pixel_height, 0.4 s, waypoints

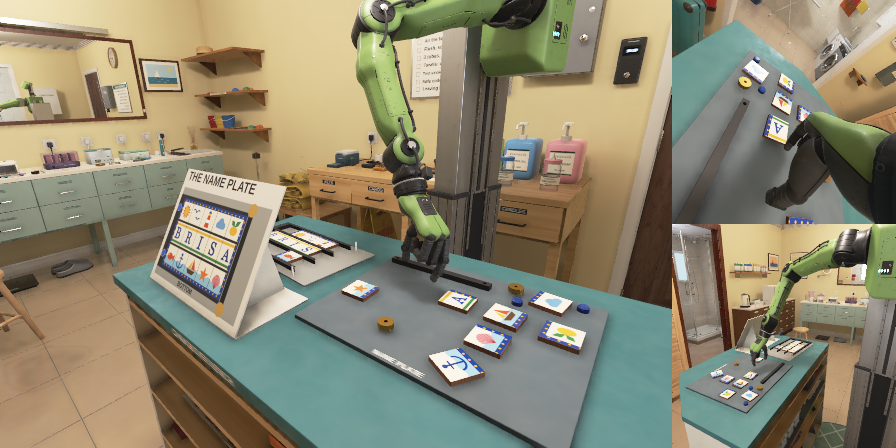R 157 303 634, -20 98 6, 52 16 -84, 42, tips 15 7 124, 15 86 125, 7 44 74, -10 40 66. Base. Camera 367, -1 32 95, 100 3 0

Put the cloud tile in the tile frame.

R433259065502511501499t500501500i500499500m500500500r500500499 B500500500
